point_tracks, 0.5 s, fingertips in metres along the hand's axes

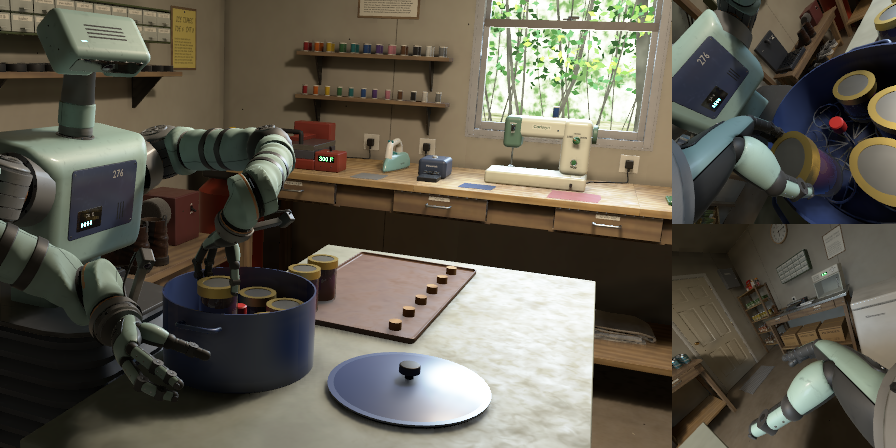R -174 172 839, 91 41 -7, -17 21 -96, 81, tips 13 -10 103, 20 86 105, 5 88 105. L -203 104 1245, -4 97 24, 74 19 -64, 65, tips 14 -2 105, 20 -80 106, 5 -80 105. Base. Camera 571, 5 -97 -23
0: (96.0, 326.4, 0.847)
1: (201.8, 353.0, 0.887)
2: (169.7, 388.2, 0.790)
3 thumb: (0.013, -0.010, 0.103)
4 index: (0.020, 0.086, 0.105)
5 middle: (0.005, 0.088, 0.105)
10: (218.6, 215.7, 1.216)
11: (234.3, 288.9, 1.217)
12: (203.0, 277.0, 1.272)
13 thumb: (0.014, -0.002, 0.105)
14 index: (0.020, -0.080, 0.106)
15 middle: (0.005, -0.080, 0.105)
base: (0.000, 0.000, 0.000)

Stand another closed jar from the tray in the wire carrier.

0: (95.1, 326.4, 0.847)
1: (201.0, 352.8, 0.887)
2: (168.8, 388.1, 0.790)
3 thumb: (0.013, -0.011, 0.103)
4 index: (0.020, 0.088, 0.105)
10: (218.6, 229.8, 1.224)
11: (231.1, 301.5, 1.229)
12: (205.3, 291.4, 1.274)
13 thumb: (0.016, -0.037, 0.100)
14 index: (0.018, -0.062, 0.106)
15 middle: (0.005, -0.062, 0.103)
